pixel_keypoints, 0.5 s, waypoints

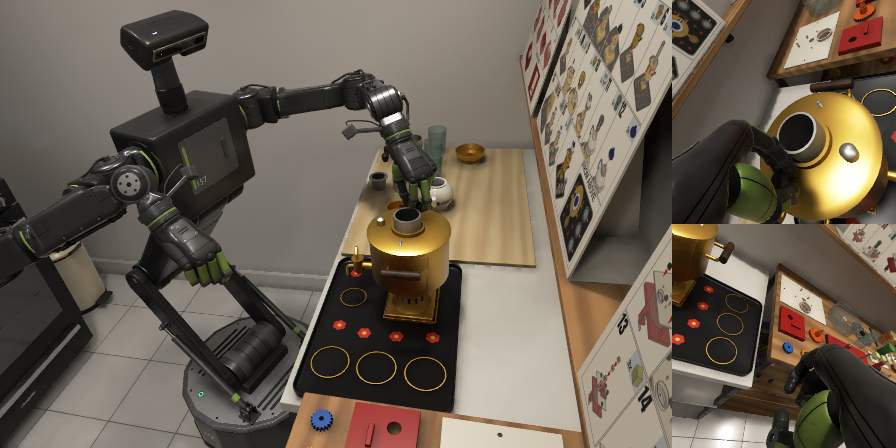R -231 107 909, 12 82 56, 83 23 -51, 8, tips 17 31 106, 18 64 108, 7 43 74, -10 41 66, -22 39 60. L 162 -44 1061, 11 82 57, -47 -46 75, 11, tips 16 -36 123, 23 -56 123, 6 -68 125, -10 -43 56, -22 -42 51. Base. Camera 827, -12 -82 -56

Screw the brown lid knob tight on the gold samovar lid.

R359506500370580502383587499t499500501i500500500m500500500r500500500l500500500 L572394500571464498575470505t495484494i500502499m500515495r500500500l501501501 B500500500
